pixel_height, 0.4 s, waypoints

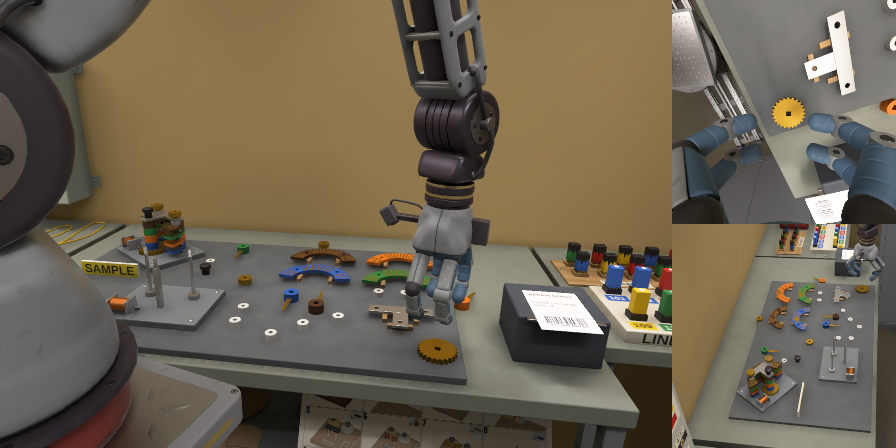R 141 303 561, -1 100 -1, 46 1 89, 51, tips 18 -35 134, 18 32 131, -18 32 131, -18 -33 132. Base. Camera 388, 0 31 95, 100 -1 0

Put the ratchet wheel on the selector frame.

R440318071500500499497t500502497i500501500m500501500r500500500 B500500501
